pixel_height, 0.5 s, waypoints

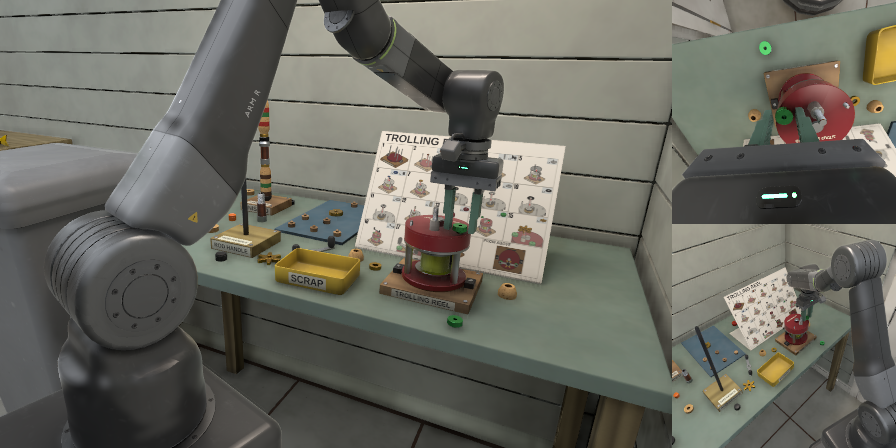R 227 269 777, 0 100 0, -87 0 49, 32. Base. Camera 417, 1 33 94, 100 -2 0

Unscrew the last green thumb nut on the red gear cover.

R459223148500419500468
